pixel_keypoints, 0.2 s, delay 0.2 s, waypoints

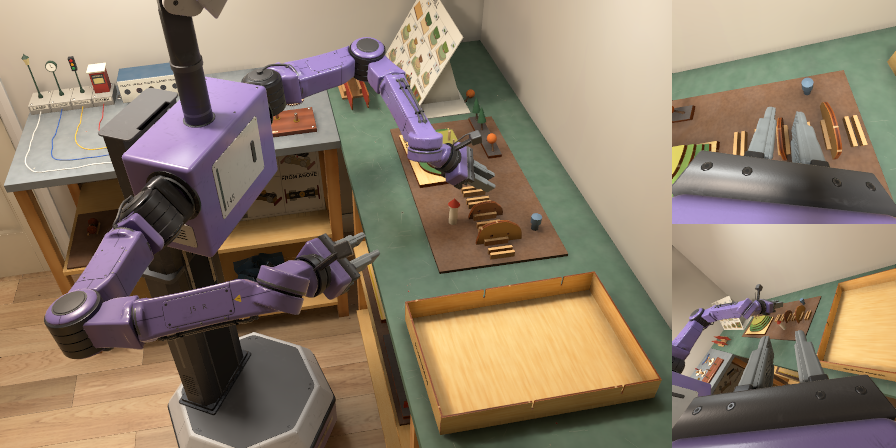R 49 44 1202, 65 -28 71, 61 74 -28, 30. L 371 -105 1671, 80 35 48, -7 86 -51, 23. Base. Camera 2053, -6 -74 -67

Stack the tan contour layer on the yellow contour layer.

R482568500518520500536552500 L626440476655488480651470485
